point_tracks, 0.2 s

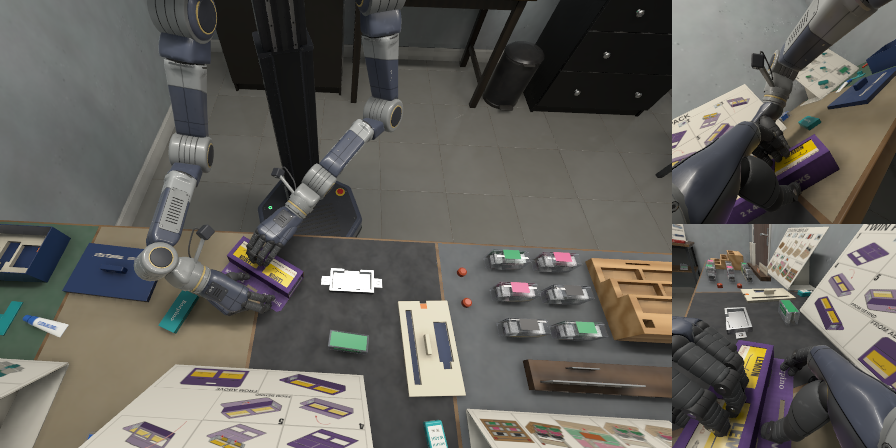R -196 161 771, 35 16 92, 73 57 -38, 75, tips 16 1 125, 24 92 126, 6 91 126, -10 40 66, -21 39 60. L -196 71 801, -44 73 52, 45 -32 83, 37, tips 16 -21 125, 21 -73 125, 4 -73 126, -13 -73 121, -27 -75 109. Base. Camera 1570, 1 -49 -87
0: (222.7, 289.8, 0.660)
1: (244.1, 275.8, 0.789)
2: (268.6, 300.5, 0.753)
3: (0.016, 0.001, 0.125)
4: (0.024, 0.092, 0.126)
5: (0.006, 0.091, 0.126)
6: (-0.010, 0.040, 0.066)
7: (-0.021, 0.039, 0.060)
10: (274.6, 216.0, 0.738)
11: (266.0, 246.4, 0.825)
12: (251.4, 255.2, 0.777)
13: (0.016, -0.021, 0.125)
14: (0.021, -0.073, 0.125)
15: (0.004, -0.073, 0.126)
16: (-0.013, -0.073, 0.121)
17: (-0.027, -0.075, 0.109)
base: (0.000, 0.000, 0.000)

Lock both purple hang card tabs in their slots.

0: (223.3, 290.1, 0.666)
1: (246.6, 278.5, 0.792)
2: (266.9, 298.9, 0.761)
3: (0.005, 0.009, 0.125)
4: (0.024, 0.091, 0.126)
5: (0.006, 0.092, 0.126)
10: (274.0, 216.1, 0.735)
11: (265.2, 246.7, 0.821)
12: (251.1, 255.3, 0.775)
13: (0.016, -0.023, 0.124)
14: (0.021, -0.074, 0.125)
16: (-0.012, -0.072, 0.121)
